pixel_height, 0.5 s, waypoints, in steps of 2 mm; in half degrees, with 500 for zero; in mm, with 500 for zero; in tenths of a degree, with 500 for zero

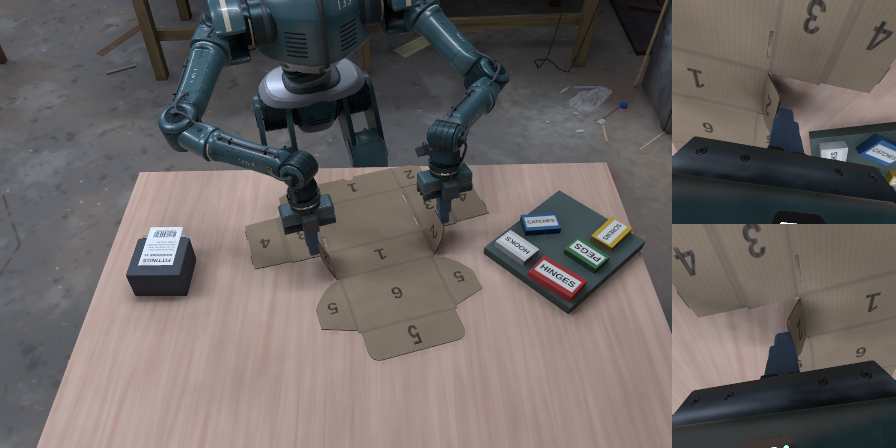R -116 1048 935, 5 99 -13, 97 -2 25, 0. L 176 1046 1012, 2 99 -14, 97 2 26, 0. Base. Camera 1896, -5 72 69, 100 6 0

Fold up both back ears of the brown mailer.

R332244422502500492501 L424222422498500508501 B500500500
